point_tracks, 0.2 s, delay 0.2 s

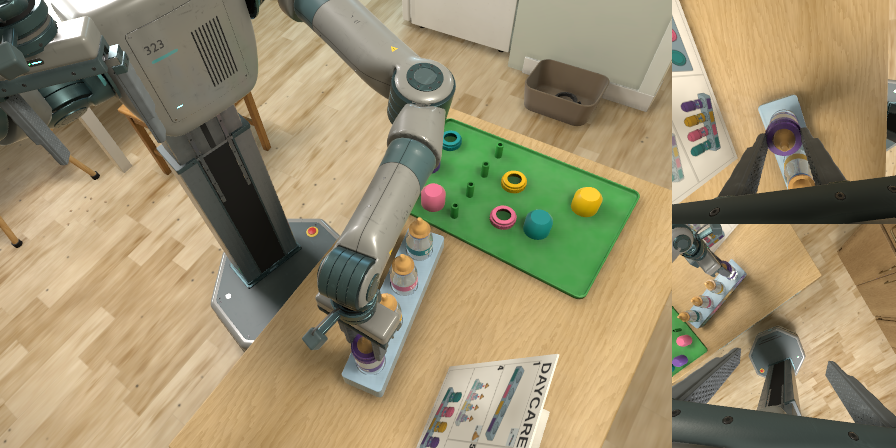R -312 -113 683, 15 55 82, -98 22 3, 128. L 54 216 893, 14 55 82, -81 -42 42, 50. Base. Camera 998, -14 -55 -82
0: (55.1, 71.0, 0.584)
1: (160.4, 129.0, 0.680)
2: (56.8, 153.2, 0.685)
10: (358.1, 316.5, 0.794)
11: (349.1, 332.9, 0.907)
12: (381.6, 353.1, 0.878)
base: (0.000, 0.000, 0.000)

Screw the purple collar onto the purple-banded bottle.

0: (55.3, 71.3, 0.584)
1: (160.5, 129.4, 0.680)
2: (56.8, 153.4, 0.684)
10: (358.1, 317.3, 0.798)
11: (366.9, 328.0, 0.912)
12: (363.1, 360.2, 0.880)
base: (0.000, 0.000, -0.001)
